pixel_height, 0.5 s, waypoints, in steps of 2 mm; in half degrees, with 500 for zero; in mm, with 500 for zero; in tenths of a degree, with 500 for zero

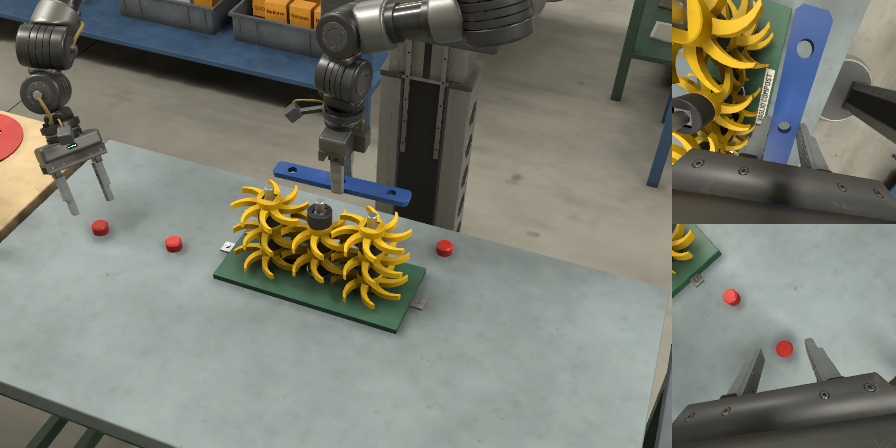R -436 1014 1242, 31 87 -40, -79 0 -62, 57. L 18 947 1225, 0 100 0, 34 0 94, 36. Base. Camera 1932, 1 65 76, 100 -1 0

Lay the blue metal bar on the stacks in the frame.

R090200459 L324176525500504500490 B500500500
